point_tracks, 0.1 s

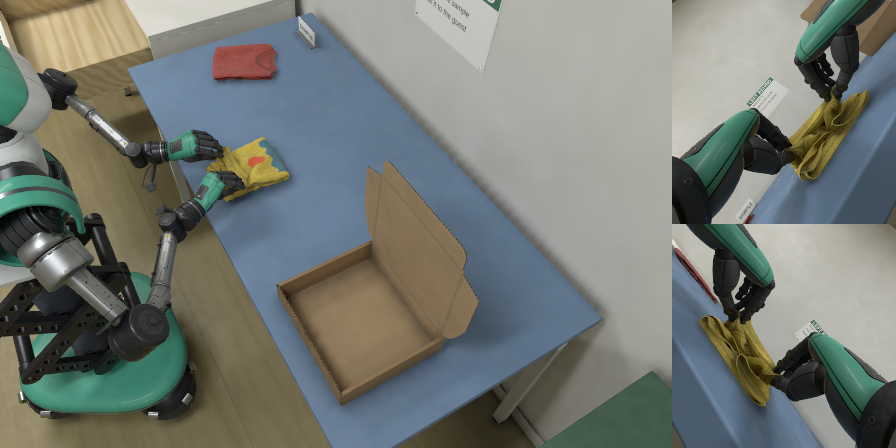R -276 -109 1515, 67 -8 74, 17 -95 -25, 0, tips 16 36 124, 23 50 125, 4 50 126, -13 47 122, -28 49 110. L -339 -198 1581, 78 7 63, -61 33 72, 0, tips 15 -38 125, 20 -52 126, 4 -52 127, -13 -47 122, -28 -49 109. Base. Camera 1194, 1 -60 -80
0: (197.7, 184.8, 1.426)
1: (234.4, 187.0, 1.518)
2: (235.2, 179.9, 1.513)
3: (0.016, 0.036, 0.124)
4: (0.023, 0.050, 0.125)
5: (0.004, 0.050, 0.126)
6: (-0.013, 0.047, 0.122)
7: (-0.028, 0.049, 0.110)
10: (177.1, 147.4, 1.506)
11: (215.4, 155.5, 1.588)
12: (218.6, 152.6, 1.574)
13: (0.015, -0.038, 0.125)
14: (0.020, -0.052, 0.126)
15: (0.004, -0.052, 0.127)
16: (-0.013, -0.047, 0.122)
17: (-0.028, -0.049, 0.109)
base: (0.000, 0.000, 0.000)

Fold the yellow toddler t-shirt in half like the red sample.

0: (197.5, 186.3, 1.431)
1: (234.3, 188.5, 1.521)
2: (235.2, 181.5, 1.516)
3: (0.017, 0.054, 0.117)
4: (0.020, 0.039, 0.120)
5: (0.004, 0.044, 0.123)
10: (177.2, 148.8, 1.510)
11: (215.4, 156.8, 1.593)
12: (218.6, 153.9, 1.578)
13: (0.017, -0.057, 0.117)
14: (0.020, -0.040, 0.122)
15: (0.004, -0.045, 0.123)
